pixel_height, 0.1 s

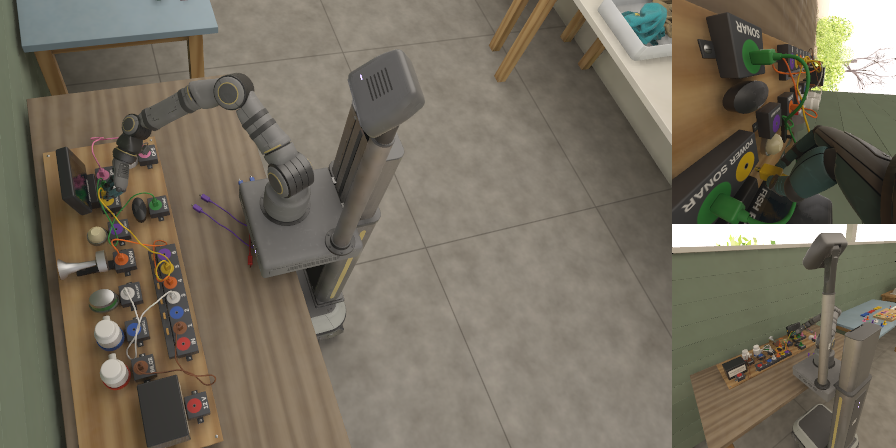R -413 1470 833, -66 72 -22, 31 0 -95, 3, tips 13 28 104, 13 50 106, 5 38 53. Base. Camera 1556, 15 87 47, 98 -17 0

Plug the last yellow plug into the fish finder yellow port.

R105192085500500500497t501516494i503483494m500500501
